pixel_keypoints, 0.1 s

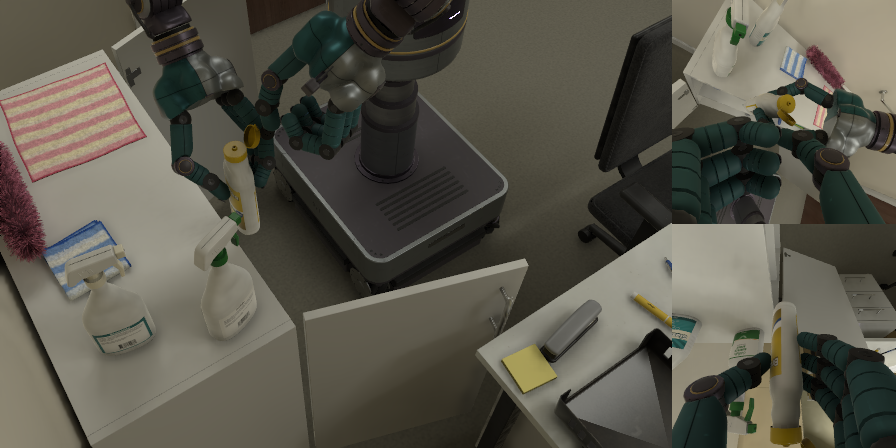R -181 -82 1321, 36 88 31, 83 -45 32, 40, tips 0 -34 232, 37 32 235, 0 35 235, -37 29 234. L -102 -177 1223, -63 44 64, -67 -73 -16, 0, tips 0 0 231, 37 -17 173, 0 -17 173, -37 -17 173. Camera 2057, -1 -58 -82

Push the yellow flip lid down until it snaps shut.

R374340499389438501411422497t500518493i500489497m500490497r500491497 L469288498423342498431355498t500500500i500500500m500500500r500500500
